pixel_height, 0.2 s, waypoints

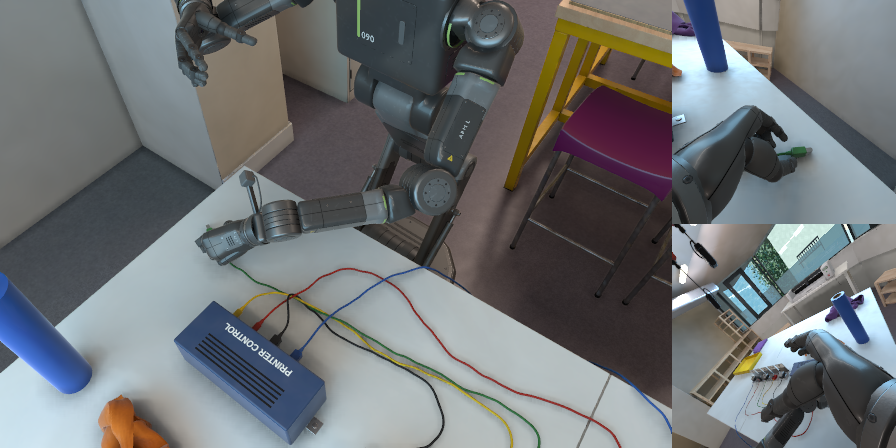R -202 526 792, 78 18 -60, -60 -9 -80, 96, tips 15 -12 123, 21 106 124, 4 106 125, -13 107 122, -28 104 102. L -292 918 698, -38 72 58, 84 0 54, 16, tips 15 -25 124, 15 -69 125, 7 -43 74, -10 -40 66, -22 -39 59. Base. Camera 953, -2 78 62, 100 3 0

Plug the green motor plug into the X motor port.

R225053427500500500500 L213235032500500500501t500500500i500500500r500500500l501500500 B500500500
